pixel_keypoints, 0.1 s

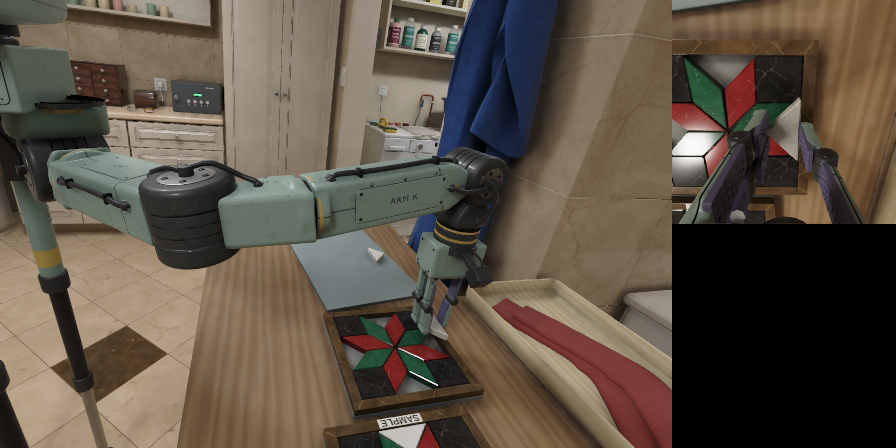R 163 155 576, -11 91 41, 96 -1 27, 29. Base. Camera 422, 10 -91 -40

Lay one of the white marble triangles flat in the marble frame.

R617559489589652491610649488
